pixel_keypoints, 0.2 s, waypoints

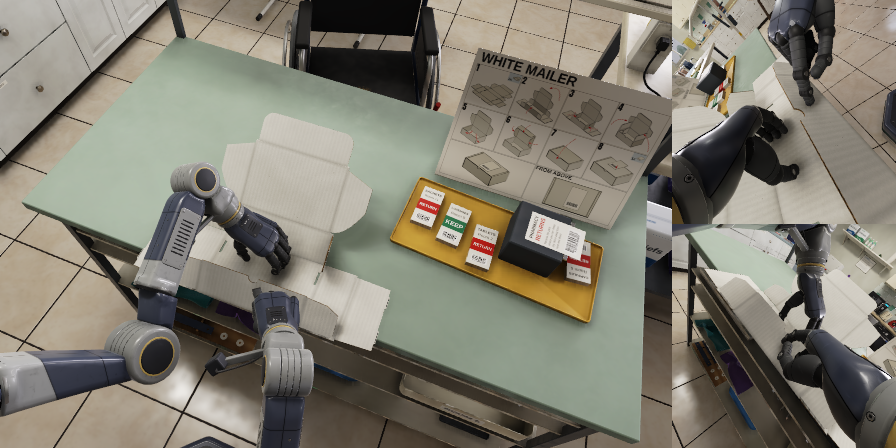R -133 188 904, -16 38 91, -14 -92 36, 0, tips 33 78 95, 30 106 123, 5 40 64, -10 37 59, -22 38 55. L -159 81 991, -4 53 85, -93 -32 16, 52, tips 14 -13 124, 21 -81 125, 4 -80 125, -12 -81 122, -28 -83 109. Base. Camera 1753, 4 -54 -84

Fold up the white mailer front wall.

R434620508433649506432635507t500500500i498511495m500500500r500500500l500500500 L418515508410552506439567507t500499500i500501501m500499501r500500500 B500500500
